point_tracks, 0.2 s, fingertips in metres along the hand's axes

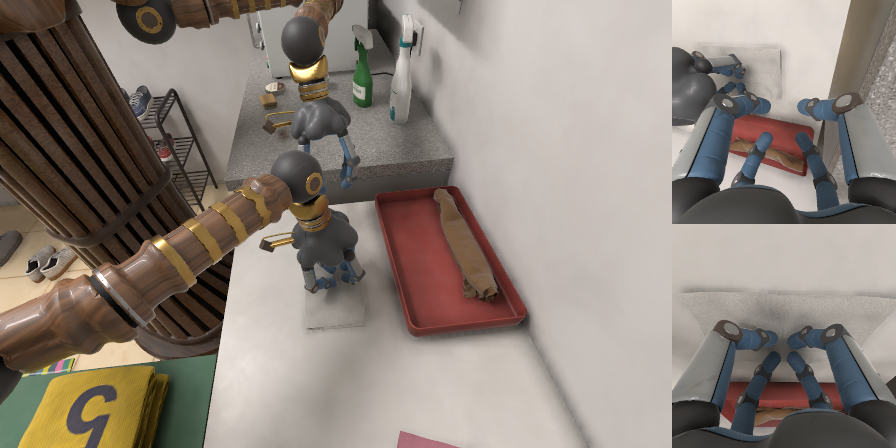R 6 109 688, 24 65 73, 61 -68 41, 26, tips 0 -26 174, 20 0 172, 0 20 172, -20 0 172. L -8 -103 721, 19 86 48, -73 -20 65, 59, tips 0 40 178, 40 0 179, 0 -39 179, -39 0 179. Base. Camera 1419, -5 -68 -74
0: (323.4, 239.2, 0.601)
1: (331.3, 279.9, 0.679)
2: (343.8, 264.4, 0.698)
3 thumb: (0.000, -0.026, 0.174)
4 index: (0.020, 0.000, 0.172)
5 middle: (0.000, 0.020, 0.172)
6 ring: (-0.020, 0.000, 0.172)
10: (320.5, 126.6, 0.664)
11: (319.6, 176.9, 0.747)
12: (344.4, 180.5, 0.695)
13 thumb: (0.000, 0.040, 0.178)
14 index: (0.040, 0.000, 0.179)
15 middle: (0.000, -0.039, 0.179)
16 ring: (-0.039, 0.000, 0.179)
base: (0.000, 0.000, 0.000)

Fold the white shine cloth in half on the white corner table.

0: (323.0, 239.2, 0.601)
1: (330.2, 280.9, 0.678)
2: (344.3, 263.4, 0.699)
3 thumb: (0.000, -0.030, 0.177)
4 index: (0.028, 0.000, 0.176)
5 middle: (0.000, 0.028, 0.176)
6 ring: (-0.028, 0.000, 0.176)
10: (320.4, 126.6, 0.664)
11: (319.4, 176.8, 0.747)
12: (344.4, 180.4, 0.695)
14 index: (0.040, 0.000, 0.178)
15 middle: (0.000, -0.040, 0.179)
16 ring: (-0.040, 0.000, 0.179)
